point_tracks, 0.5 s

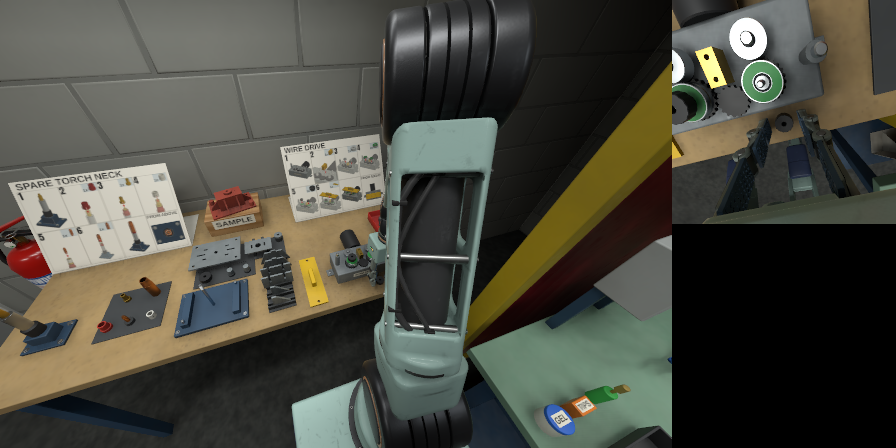R 140 168 704, 0 74 68, 95 -21 22, 42. Base. Camera 1478, 0 -74 -67
0: (385.4, 251.6, 0.623)
1: (370.7, 279.0, 0.697)
2: (388.5, 273.9, 0.711)
base: (0.000, 0.000, 0.000)

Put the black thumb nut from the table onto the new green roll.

0: (385.5, 251.5, 0.622)
1: (376.6, 277.2, 0.701)
2: (382.9, 275.4, 0.706)
